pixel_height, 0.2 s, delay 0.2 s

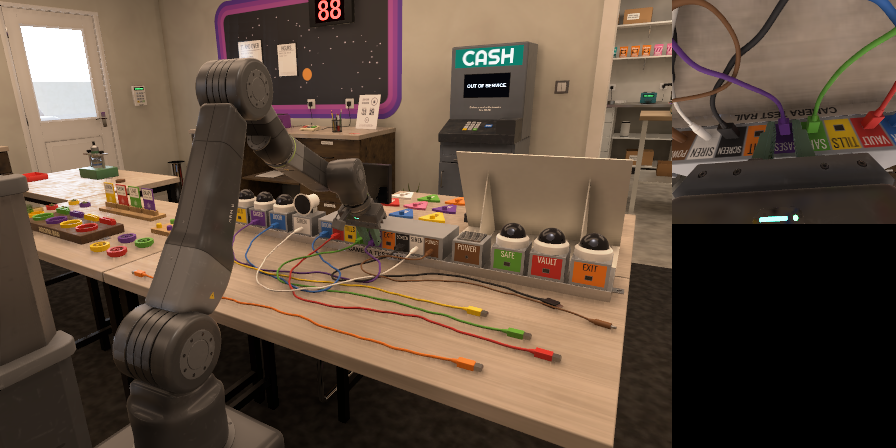R 82 395 1143, 28 86 41, -83 1 55, 23. Base. Camera 453, -1 29 96, 100 3 0

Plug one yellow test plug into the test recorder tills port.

R371230091500504500500 B500500500
